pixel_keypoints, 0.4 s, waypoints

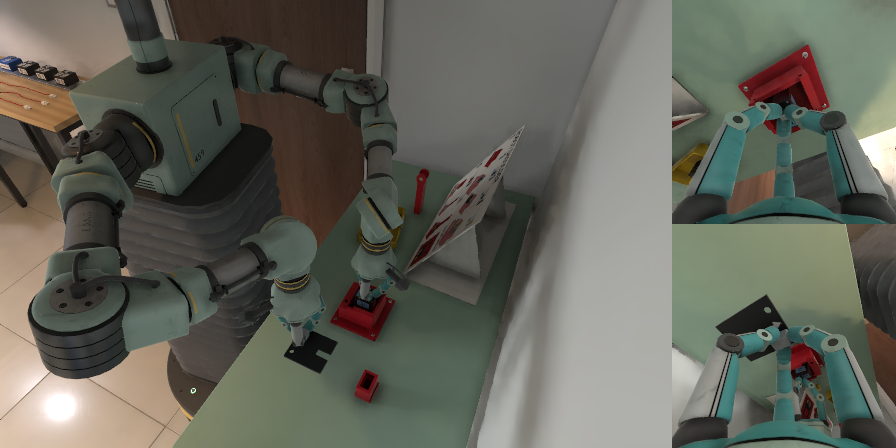R -67 202 808, 3 73 69, -5 -69 73, 13, tips 0 -14 146, 12 6 146, -13 8 146. L 78 155 964, -2 74 67, -43 60 -68, 5, tips 0 9 146, 10 -6 147, -9 -5 147. Base. Camera 860, -3 -73 -69

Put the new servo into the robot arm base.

R458598501464663506464649496t499507497i497498499m507493496 L538542503532602502535594498t500493497i488506493m513506493 B500500500
